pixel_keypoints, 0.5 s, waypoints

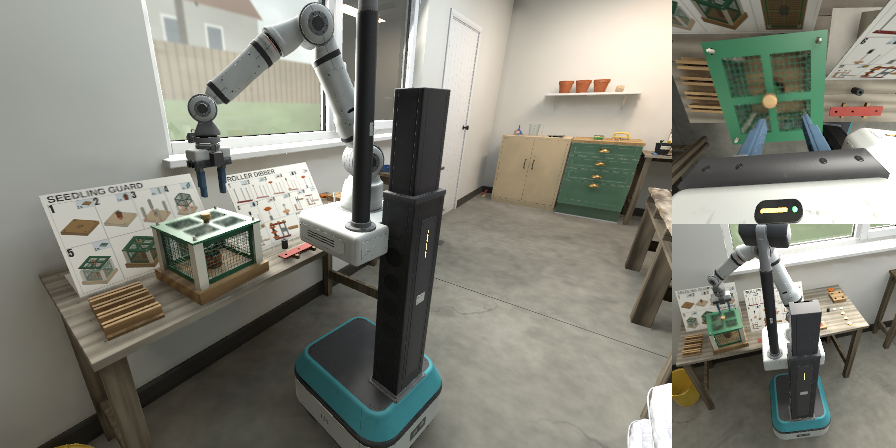R -354 -96 893, -1 94 35, 58 -28 77, 50. Base. Camera 1209, 0 -94 -35

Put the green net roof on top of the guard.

R375382500370449501391442500 B500500500
